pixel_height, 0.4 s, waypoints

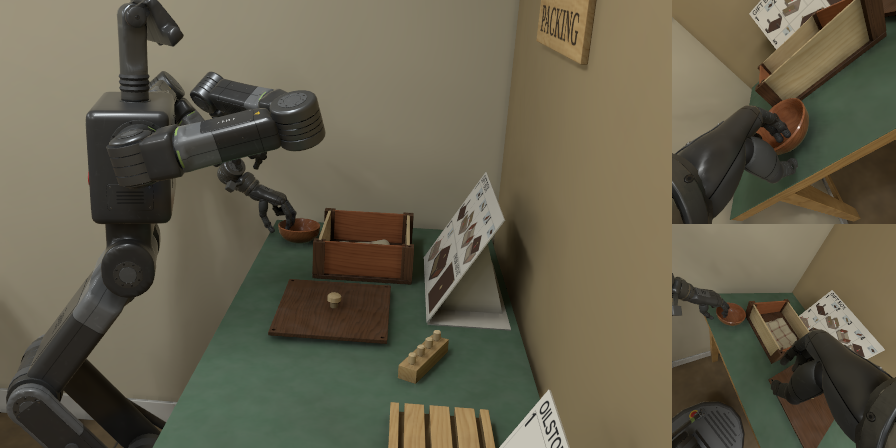R -200 454 1769, -5 99 13, 86 -2 51, 15, tips 15 25 124, 15 69 126, 6 43 74, -10 41 66, -21 39 60. L -145 730 2116, 25 97 -4, -96 26 12, 34, tips 15 -22 124, 24 -71 125, 6 -71 125, -10 -40 66, -21 -39 60. Base. Camera 766, 1 32 95, 100 -3 0

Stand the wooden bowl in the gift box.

R247164312500500500499t500499500i500499500m500500500r500499500l500500500 L279226036500500500491t500496500i500505500m500505500r500500500l500500500 B500500500
